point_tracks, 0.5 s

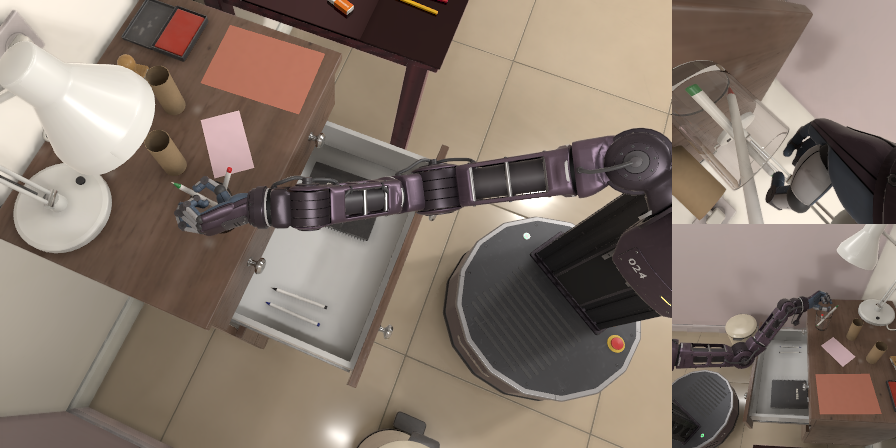R -239 -47 790, -79 -57 22, -60 78 -15, 13, tips 14 21 91, 15 57 92, 5 36 61, -8 33 53, -18 33 49. Camera 1657, 0 -31 -95
0: (241.3, 236.8, 0.764)
1: (190.9, 185.1, 0.792)
2: (177.5, 201.2, 0.787)
3: (0.014, 0.021, 0.091)
4: (0.015, 0.057, 0.092)
5: (0.005, 0.036, 0.061)
6: (-0.008, 0.033, 0.053)
7: (-0.018, 0.033, 0.049)

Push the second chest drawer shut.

0: (249.2, 240.1, 0.744)
1: (198.7, 188.6, 0.779)
2: (185.0, 204.7, 0.773)
3: (0.015, 0.021, 0.091)
4: (0.015, 0.058, 0.092)
5: (0.005, 0.036, 0.062)
6: (-0.008, 0.033, 0.054)
7: (-0.017, 0.033, 0.049)
